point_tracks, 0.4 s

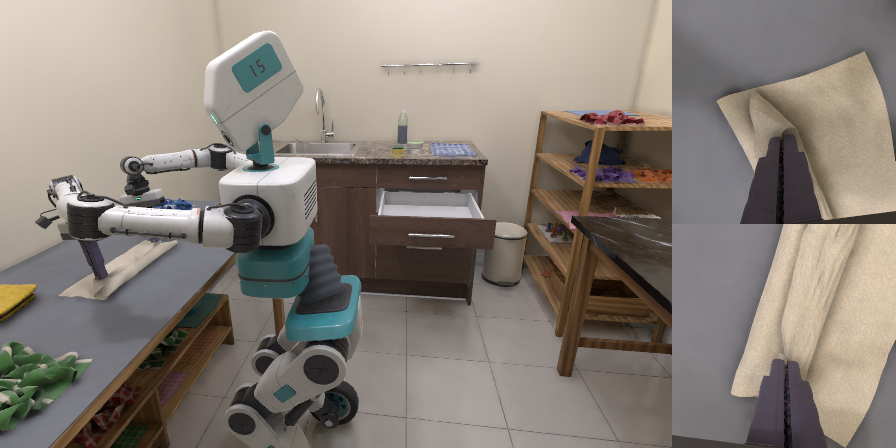R -634 50 1407, 15 94 31, -99 15 4, 2. L -676 144 1158, 16 93 34, -93 2 37, 2. Base. Camera 1351, -2 -94 -35
0: (143.5, 204.6, 1.369)
1: (156.9, 236.8, 1.407)
2: (150.8, 237.7, 1.408)
10: (84.7, 234.9, 1.117)
11: (97.4, 273.1, 1.162)
12: (102.8, 273.2, 1.154)
base: (0.000, 0.000, 0.000)

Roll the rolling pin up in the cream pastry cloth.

0: (142.7, 207.0, 1.375)
1: (155.7, 238.9, 1.414)
2: (150.2, 239.7, 1.414)
10: (83.0, 237.6, 1.121)
11: (95.3, 275.7, 1.164)
12: (100.3, 276.0, 1.157)
base: (0.000, 0.000, 0.001)
